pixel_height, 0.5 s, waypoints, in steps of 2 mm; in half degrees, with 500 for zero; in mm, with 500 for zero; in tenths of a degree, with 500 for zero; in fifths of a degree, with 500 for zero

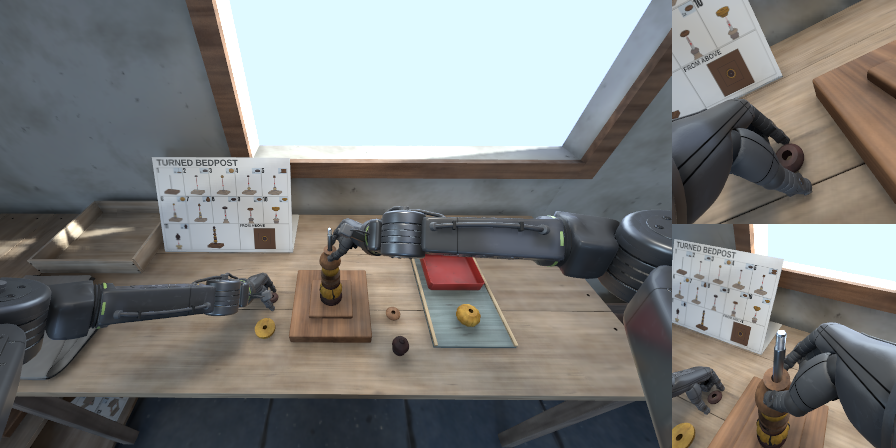R -10 424 384, -57 82 -2, -4 0 100, 14, tips 12 20 105, 13 54 105, 5 38 53, -8 34 48, -18 35 43. L -177 639 404, 31 95 3, 9 0 -100, 31, tips 13 -7 107, 13 -64 108, 5 -37 59, -8 -34 53, -17 -33 48. Base. Head 0 42. Camera 1433, 0 67 74, 100 0 0

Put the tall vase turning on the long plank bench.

R330225539500500500486t501516495i502483494m500500501r500501499l500499500 L271295398500500500510t499506499i500487499m500500496r500500497l500500497 B500500500 E499500
